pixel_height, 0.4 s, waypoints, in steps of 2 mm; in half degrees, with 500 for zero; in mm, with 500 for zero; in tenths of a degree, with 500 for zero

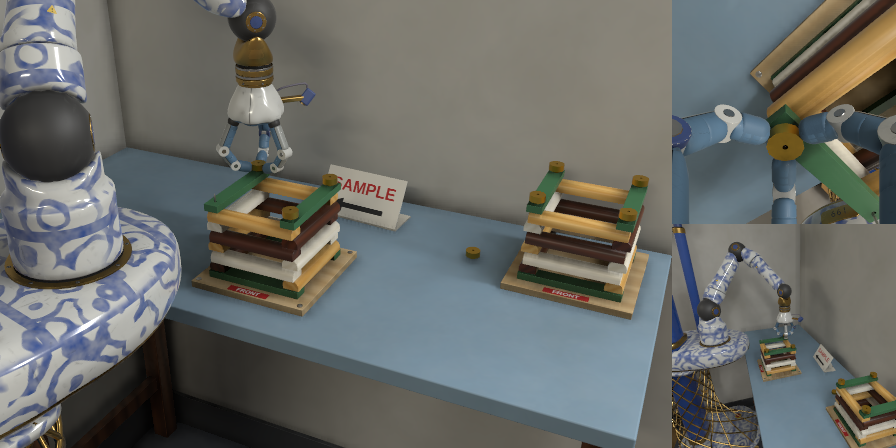R -130 517 1202, -1 100 0, -13 0 -99, 23, tips 0 -20 132, 17 10 133, -17 10 132. Base. Camera 1463, 0 46 89, 100 0 0

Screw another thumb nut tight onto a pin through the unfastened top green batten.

R257167474500391500505t500498499i502501499m498501500 B500500500
